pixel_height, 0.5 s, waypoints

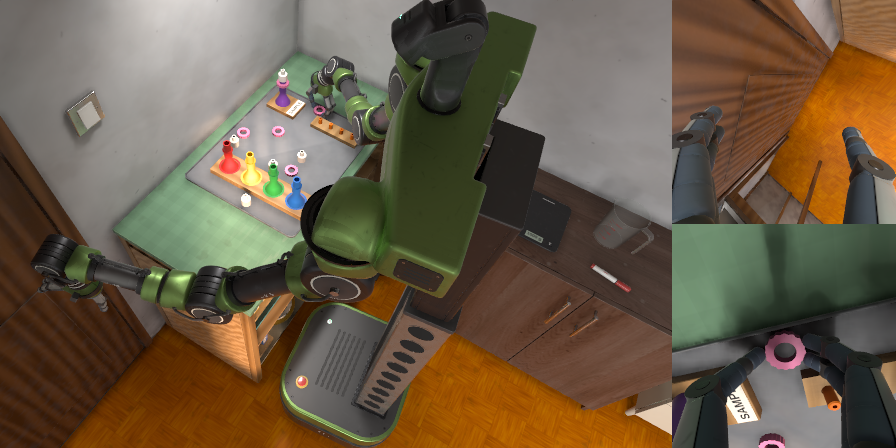R 60 1303 1350, 0 100 0, 78 0 -63, 41, tips 0 -29 145, 12 28 147, -12 28 147. L -551 1180 499, -47 88 9, 86 48 -17, 126, tips 0 75 145, 12 -74 147, -12 -74 147. Base. Camera 1325, 8 84 54, 100 -9 0

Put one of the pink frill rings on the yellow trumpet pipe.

R315101074500490500484t500505499i500497499m500496499 L074296145500500500500 B500500500
